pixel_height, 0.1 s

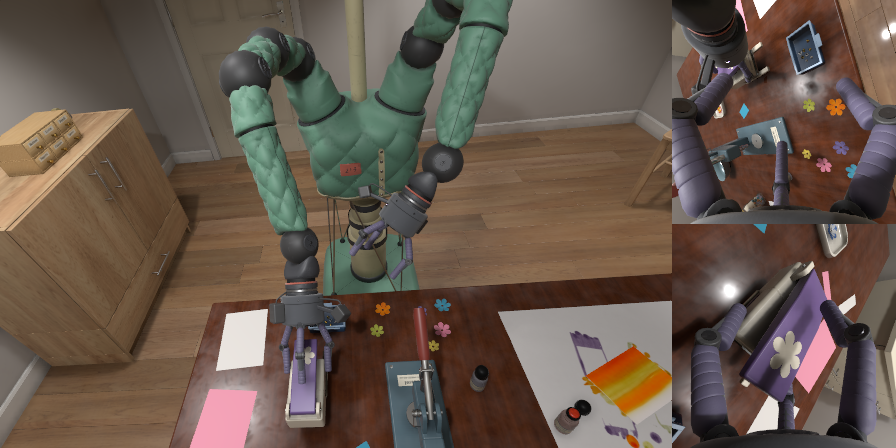R -122 652 316, 0 65 -76, 1 -76 -65, 79. L 16 556 504, -62 71 -33, -9 35 93, 102. Camera 732, -7 66 75, 100 10 0

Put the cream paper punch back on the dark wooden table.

R309380059499500500483 L369259176
